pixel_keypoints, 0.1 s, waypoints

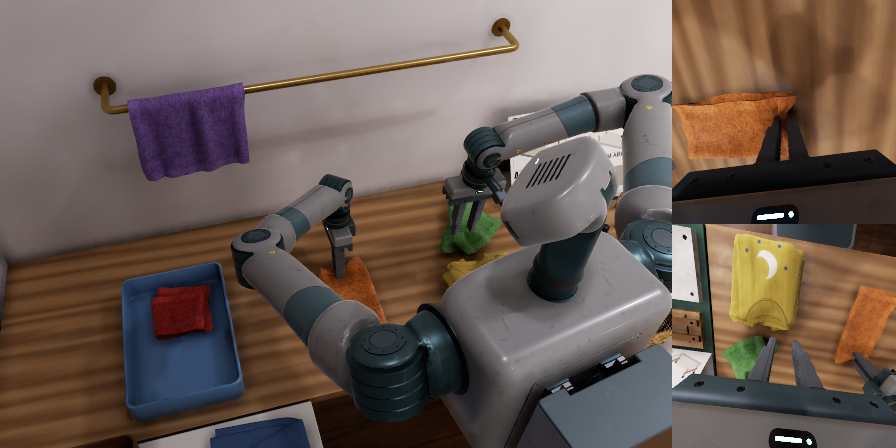R 305 8 1490, -2 64 77, -97 19 -18, 30. L 8 125 1638, 4 79 62, -25 -59 77, 11. Base. Camera 2099, 0 -68 -73

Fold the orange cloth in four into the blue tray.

R634453500635501500615507500 L500517500500564498502574502 B500500500
